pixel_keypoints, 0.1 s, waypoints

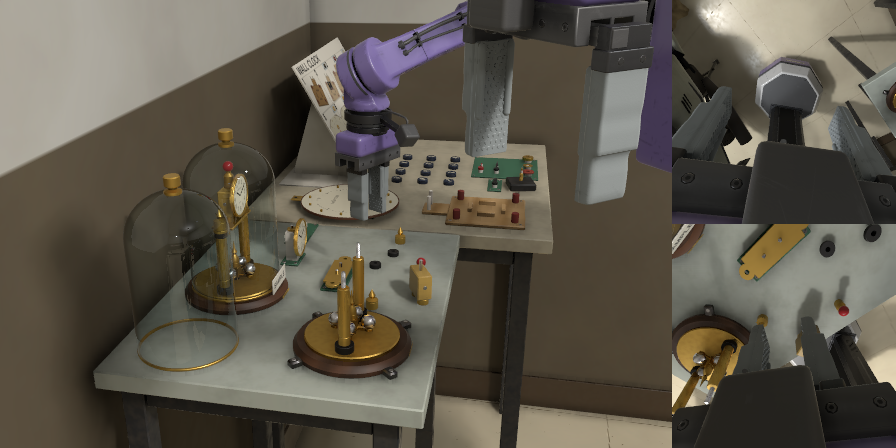R 50 -26 1167, 2 93 37, 68 -28 68, 33. L 123 -42 464, 2 93 37, -44 -33 84, 94. Base. Camera 551, -2 -93 -37

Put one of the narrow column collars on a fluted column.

R537381564528494560545480562 L717111499644364499768435498 B500500500
